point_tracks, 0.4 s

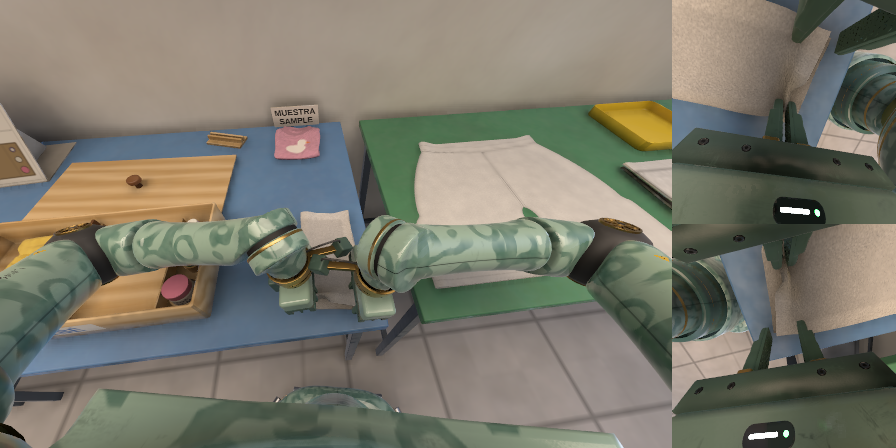R 40 141 458, -15 52 84, -11 -86 50, 36. L -49 140 474, 15 57 81, 10 81 -58, 5. Base. Head 4 54. Camera 487, 0 -59 -81
0: (373.0, 275.7, 0.356)
1: (357.8, 311.3, 0.444)
2: (353.3, 281.9, 0.472)
10: (292.8, 268.6, 0.376)
11: (311.0, 299.7, 0.466)
12: (310.4, 287.2, 0.481)
base: (0.000, 0.000, 0.000)
head: (0.069, 0.941)

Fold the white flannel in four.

0: (366.0, 279.4, 0.366)
1: (355.9, 314.2, 0.453)
2: (351.7, 285.3, 0.482)
10: (289.5, 269.8, 0.377)
11: (310.7, 300.5, 0.466)
12: (310.2, 287.2, 0.482)
head: (0.067, 0.941)
